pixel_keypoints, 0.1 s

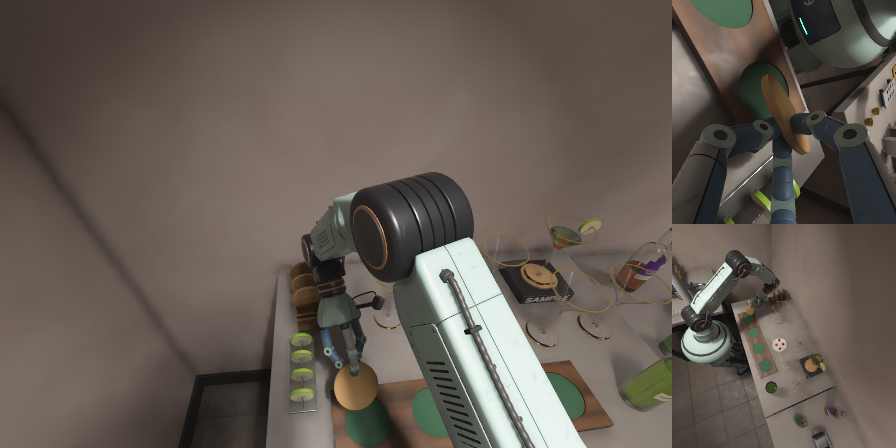R 32 293 627, 25 96 -12, -73 10 -68, 4, tips 0 -9 145, 13 7 147, -6 2 145. Base. Camera 751, 0 -75 -66

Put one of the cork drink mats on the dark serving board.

R505648516524734491518739498t500507496i485491491m512498494
